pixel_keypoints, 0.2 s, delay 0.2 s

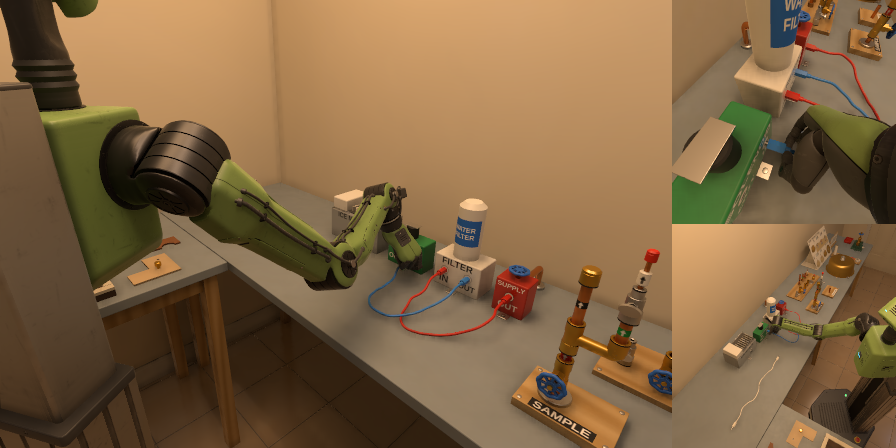R 192 109 1076, 3 61 79, 62 61 -49, 0, tips 15 42 105, 18 60 107, 7 45 63, -10 43 56. Base. Camera 567, 0 -92 -40

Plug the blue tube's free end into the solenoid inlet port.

R575515510566547511573557508t508526474i508466472m500500501r500500500 B500500500
